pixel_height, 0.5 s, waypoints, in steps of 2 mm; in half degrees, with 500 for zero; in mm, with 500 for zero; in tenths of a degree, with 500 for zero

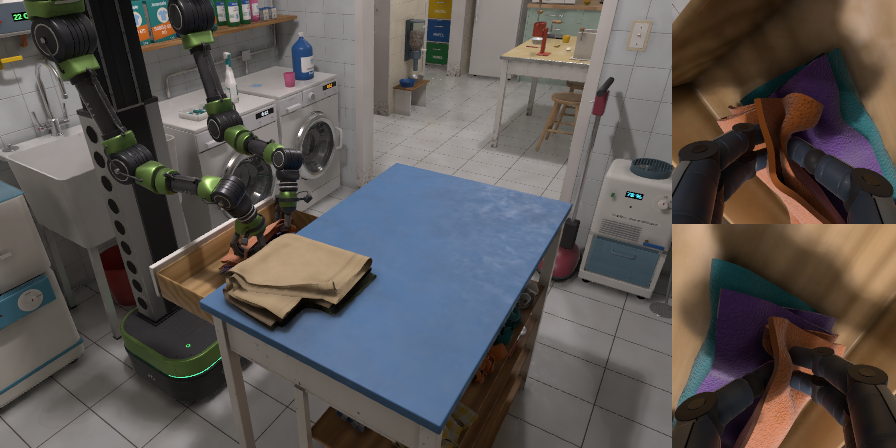R -305 831 1255, -25 95 18, -97 -24 -4, 3, tips 0 -10 142, 12 12 145, -12 10 145. L -209 831 1409, -25 95 17, 30 24 -92, 4, tips 0 10 141, 12 -13 145, -12 -11 145. Base. Camera 1638, -2 51 86, 100 3 0

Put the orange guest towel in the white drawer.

R246253403495500494520t500488504i500509501m500511501 L283226403495500494519t500512504i500493502m500490502 B500500500
